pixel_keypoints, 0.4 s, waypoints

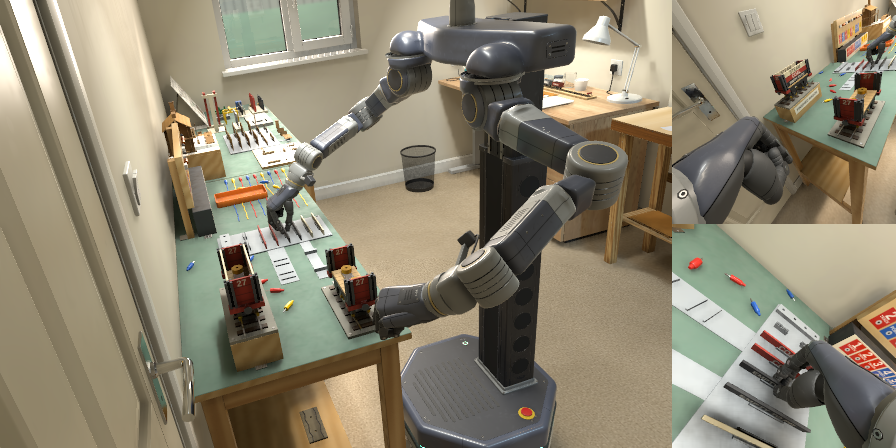R -163 13 1620, 11 89 44, -95 23 -22, 1, tips 15 38 125, 24 54 127, 7 55 126, -10 40 66, -21 39 59. L 105 182 923, -3 68 74, 97 20 -15, 0, tips 21 -44 81, 17 -48 125, 6 -44 74, -10 -40 66, -22 -39 60. Base. Camera 719, -11 -89 -43

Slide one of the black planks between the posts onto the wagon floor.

R440432476449487476445488478t501512495i498494497m499494496r500500496l501500497 L566592500t500500500i500500500m500500500r501500500l500500500 B500500500
